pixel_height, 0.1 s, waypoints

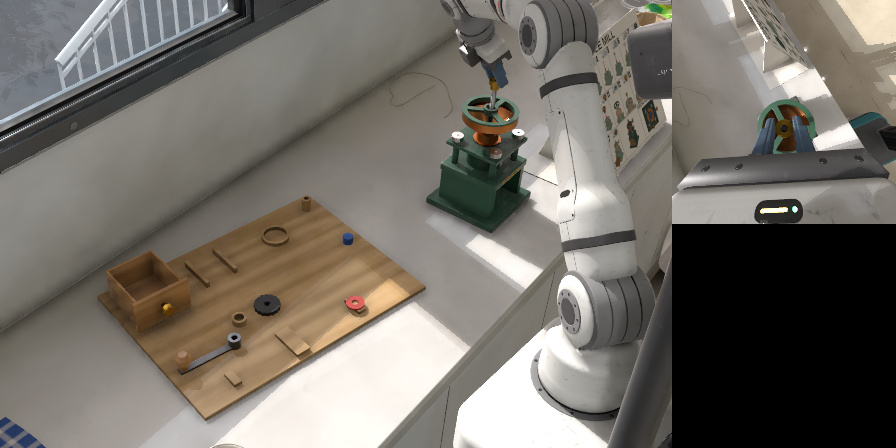R 341 917 1587, 43 88 22, 45 0 -89, 25. Base. Camera 1233, 1 64 77, 100 -2 0

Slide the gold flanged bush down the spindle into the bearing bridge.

R495079310501500501477 B500500500
